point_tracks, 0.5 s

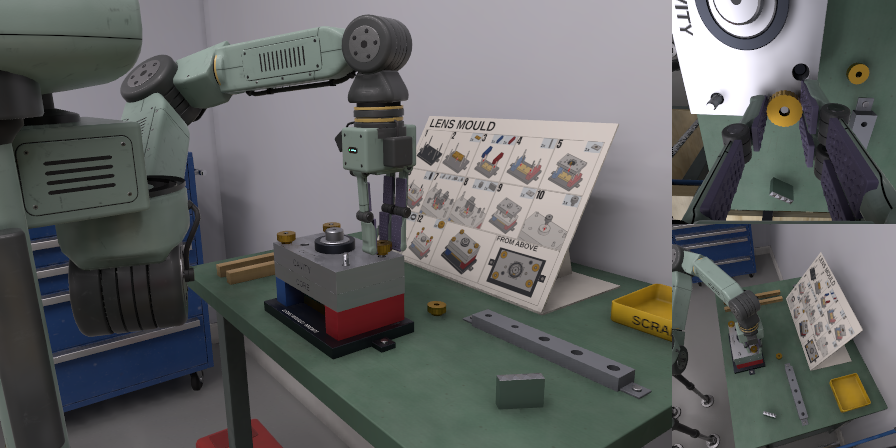R 60 18 748, 4 97 24, 82 -16 54, 26. Base. Camera 1188, -4 -97 -24
0: (378.4, 146.5, 0.719)
1: (366.5, 239.7, 0.735)
2: (393.4, 233.6, 0.760)
base: (0.000, 0.000, 0.000)

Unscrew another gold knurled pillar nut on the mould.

0: (378.6, 146.6, 0.719)
1: (364.2, 240.7, 0.731)
2: (395.5, 232.7, 0.764)
